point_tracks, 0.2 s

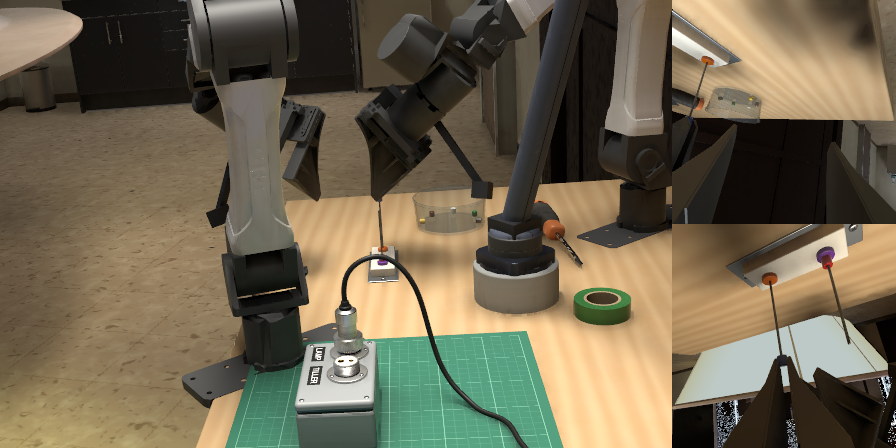R 60 -43 1223, -64 60 48, -35 33 -88, 7. L -57 -46 1248, 60 39 70, -71 -15 69, 75. Camera 1301, -9 -94 -32
0: (442.3, 133.3, 1.166)
1: (382.6, 188.1, 1.235)
2: (376.4, 194.1, 1.211)
10: (233.5, 150.5, 1.164)
11: (270.2, 185.0, 1.280)
12: (317.2, 194.0, 1.215)

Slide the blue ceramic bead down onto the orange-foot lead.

0: (442.4, 133.8, 1.166)
1: (382.1, 189.0, 1.233)
2: (376.8, 194.1, 1.213)
10: (233.5, 150.4, 1.164)
11: (270.2, 184.9, 1.281)
12: (317.1, 194.0, 1.215)
